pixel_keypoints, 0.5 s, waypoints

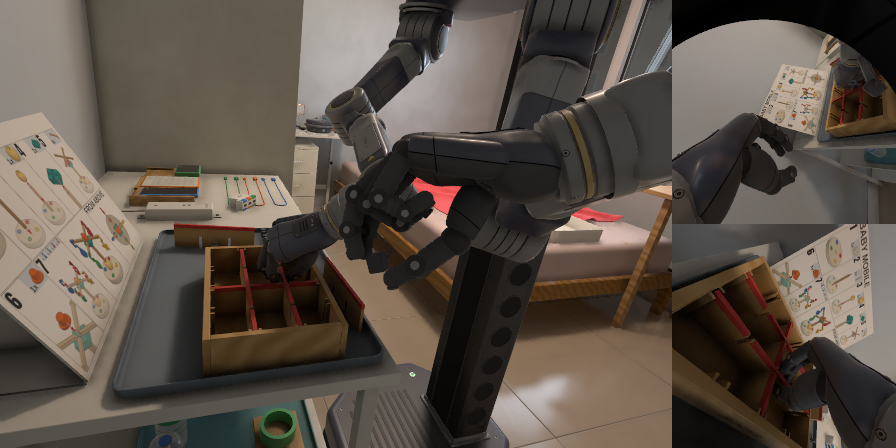R -91 90 629, -29 65 70, -94 -5 -34, 3, tips 15 37 125, 24 55 126, 8 55 126, -9 40 59, -20 37 56. L 36 28 302, -58 79 21, 70 61 -38, 20, tips 15 -29 124, 24 -64 125, 7 -65 125, -10 -40 66, -21 -39 60. Base. Camera 1150, 10 -93 -35

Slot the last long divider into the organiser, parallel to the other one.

R461511501464578512426578489t500476500i500527500m499524499r500500503l499501502 L639365500564577497523523503t500501500i500500500r500500500l500500500 B500500500
